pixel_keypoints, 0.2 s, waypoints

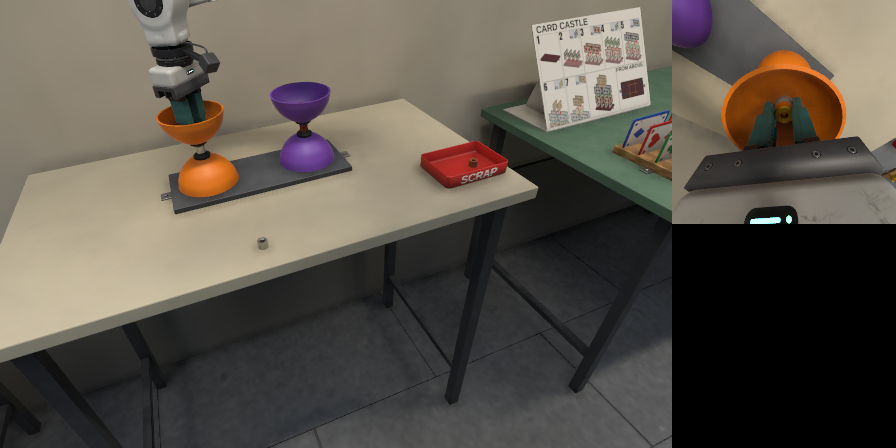R -276 -189 797, 5 79 61, -37 58 -72, 25. Base. Camera 461, -5 -79 -61

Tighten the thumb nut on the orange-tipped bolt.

R341260499362351487354357511 B500500500
